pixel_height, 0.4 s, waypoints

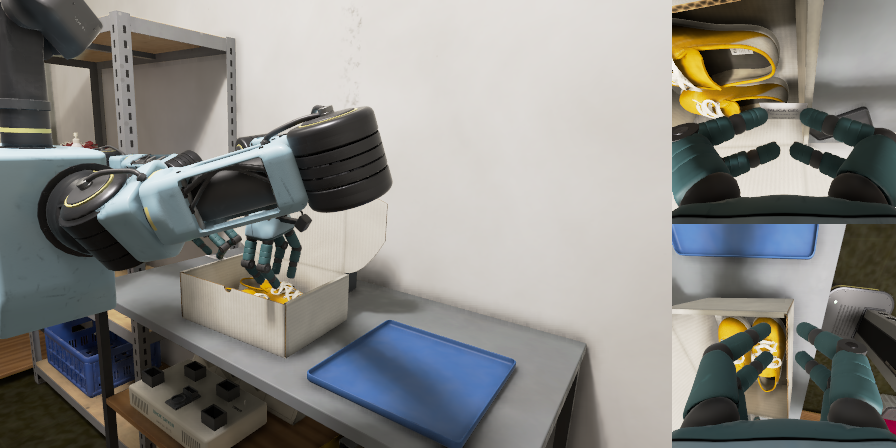R -103 259 757, 10 99 14, -55 17 -82, 26, tips 19 -21 131, 19 21 131, -19 21 131, -19 -21 131. L -256 291 977, 27 91 31, -76 0 66, 27, tips 19 21 109, 19 -22 110, -19 -11 105, -19 13 105. Base. Camera 426, 1 21 98, 100 -3 0

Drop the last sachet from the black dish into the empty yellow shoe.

R275273167499500501501t500500500i500500500m500500500r500500500 L235260130500493501486t500494497i500511494m500500499r500500500 B500500500
